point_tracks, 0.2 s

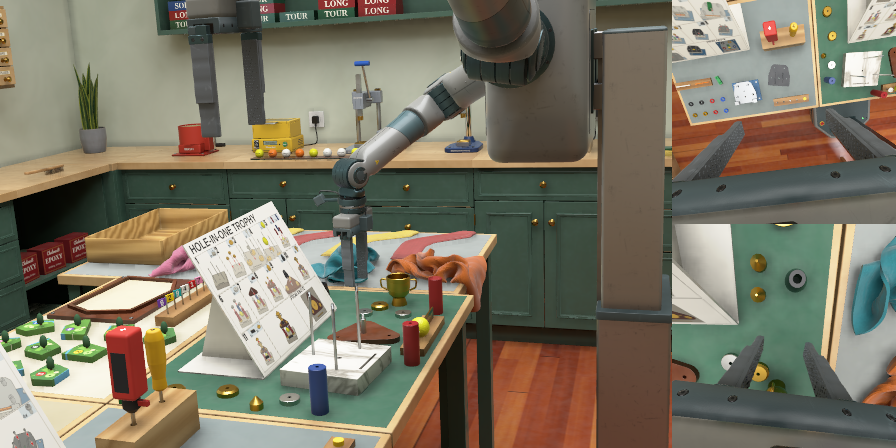R 50 132 2059, 6 97 22, 45 -22 86, 62. L -138 -140 1145, 6 97 22, 34 -23 91, 128. Base. Camera 642, -6 -97 -22
0: (352.7, 229.1, 2.032)
1: (347.8, 281.3, 2.023)
2: (362.3, 272.0, 2.094)
10: (225.9, 30.9, 1.119)
11: (256.8, 114.8, 1.213)
12: (208.4, 127.5, 1.078)
base: (0.000, 0.000, 0.000)

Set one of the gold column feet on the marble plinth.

0: (357.9, 214.9, 2.006)
1: (346.5, 266.5, 2.010)
2: (374.1, 260.0, 2.054)
10: (226.2, 30.8, 1.118)
11: (257.1, 114.6, 1.213)
12: (208.7, 127.5, 1.077)
